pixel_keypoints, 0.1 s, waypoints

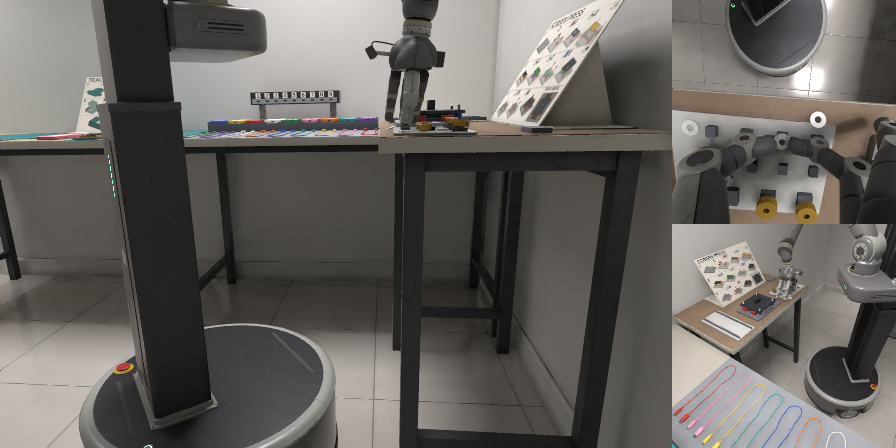R 150 -223 984, -10 96 27, 7 -26 96, 13, tips 0 -21 158, 30 117 163, 0 15 160, -30 121 161. Base. Camera 909, -2 -97 -26

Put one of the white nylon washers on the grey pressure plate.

R579236511571321516570321504t500504498i500490507m500495498r500492506 B500500500
